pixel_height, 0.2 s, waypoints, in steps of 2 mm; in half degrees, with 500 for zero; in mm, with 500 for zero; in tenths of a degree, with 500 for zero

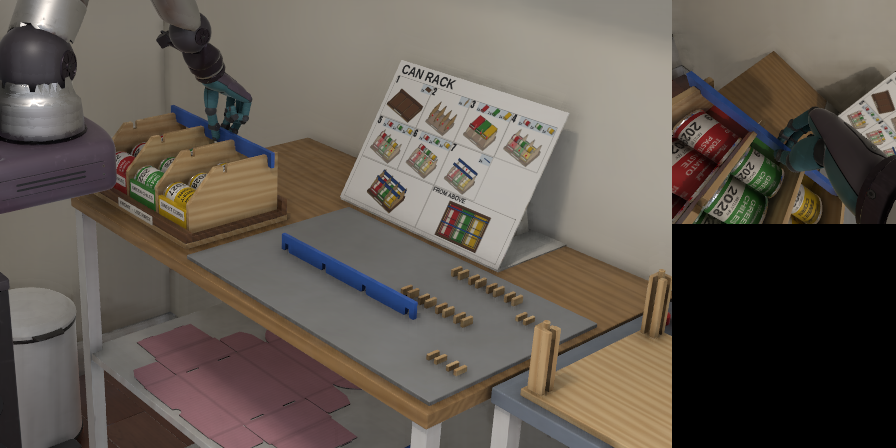R -200 706 2074, -10 99 -6, 68 11 73, 3, tips 16 39 125, 22 57 125, 5 55 123, -10 40 66, -21 39 60. Base. Camera 1662, 1 39 92, 100 -4 0

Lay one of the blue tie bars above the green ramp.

R219137473500500500497t500519493i499492497m500492496r500500500l500500501 B500500500
